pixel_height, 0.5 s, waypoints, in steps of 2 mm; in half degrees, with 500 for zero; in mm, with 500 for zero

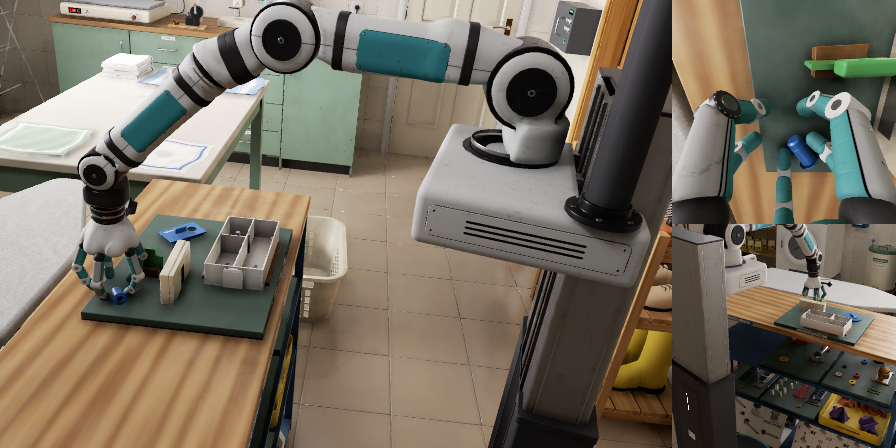R -374 667 990, -3 100 6, 49 7 -87, 54, tips 0 -35 147, 34 -11 147, 20 29 147, -21 28 147, -33 -11 147. Camera 1582, 4 45 89, 100 -9 0

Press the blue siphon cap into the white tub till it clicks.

R113282457500500500484t500509500i491503500m495492500r505493500l508502500
